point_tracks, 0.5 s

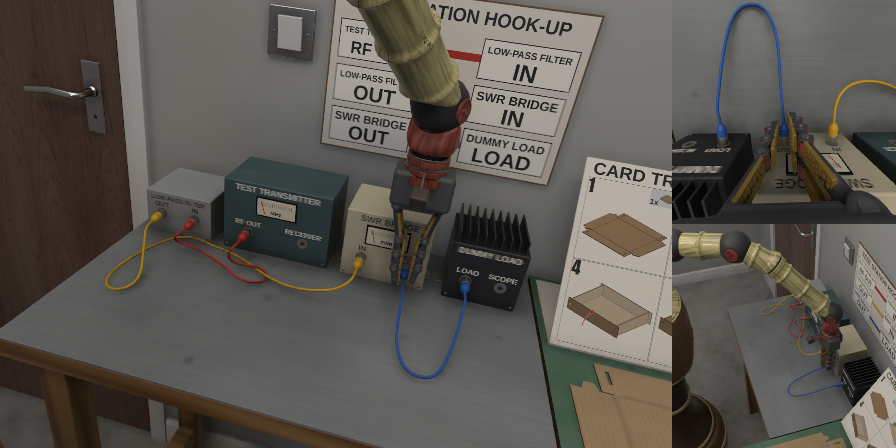R 115 75 833, -11 88 46, -97 -19 13, 13. Camera 495, 11 -88 -46
0: (418.0, 203.6, 0.777)
1: (414.2, 270.4, 0.830)
2: (394.5, 266.3, 0.835)

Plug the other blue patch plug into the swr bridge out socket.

0: (418.0, 203.7, 0.774)
1: (419.4, 271.7, 0.827)
2: (389.3, 265.5, 0.833)
